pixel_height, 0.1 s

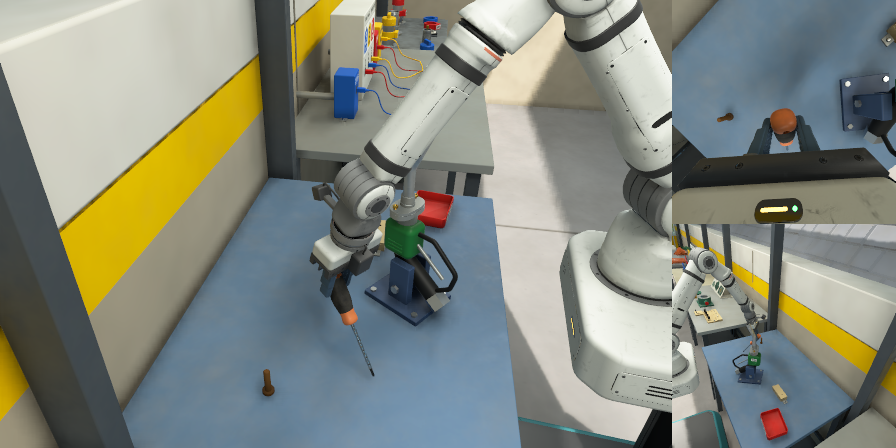R 1 585 702, -18 96 21, 74 0 67, 33. Base. Camera 744, 0 55 84, 100 0 0

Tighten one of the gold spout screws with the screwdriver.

R330271186520516516467 B500500500
